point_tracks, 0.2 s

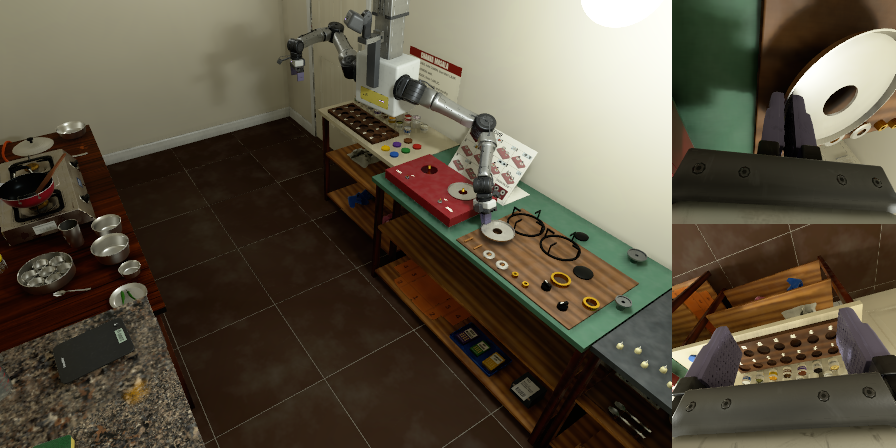R -228 -877 2712, 1 78 63, -41 -57 71, 94. L 694 -16 2122, 20 92 34, 48 21 -85, 5. Base. Camera 2165, -1 -78 -63
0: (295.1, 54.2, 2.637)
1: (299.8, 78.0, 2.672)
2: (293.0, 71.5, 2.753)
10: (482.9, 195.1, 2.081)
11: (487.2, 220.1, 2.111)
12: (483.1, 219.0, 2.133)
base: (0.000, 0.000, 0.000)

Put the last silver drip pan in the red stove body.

0: (295.2, 54.2, 2.637)
1: (299.9, 78.1, 2.672)
2: (293.1, 71.5, 2.753)
10: (484.9, 184.7, 2.048)
11: (488.8, 210.1, 2.081)
12: (485.5, 209.2, 2.098)
